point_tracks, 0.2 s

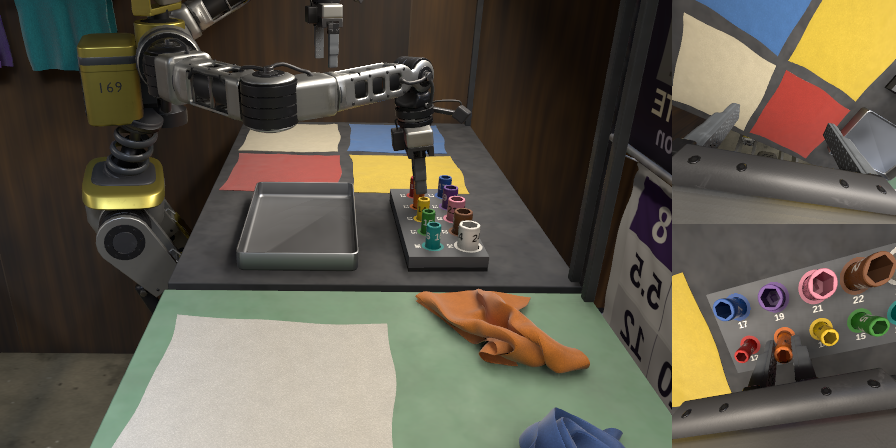R 159 -74 1199, 12 90 42, 2 42 -91, 20. L -24 -385 1460, -1 91 42, 27 41 -87, 110. Base. Camera 507, 1 -91 -42
0: (414.5, 122.5, 1.149)
1: (417.6, 179.9, 1.217)
2: (420.5, 187.6, 1.181)
10: (325.0, 1.5, 1.410)
11: (332.3, 61.5, 1.404)
12: (317.6, 51.5, 1.517)
base: (0.000, 0.000, 0.000)

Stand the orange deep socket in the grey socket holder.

0: (414.2, 124.6, 1.150)
1: (418.2, 183.7, 1.210)
2: (419.6, 187.6, 1.191)
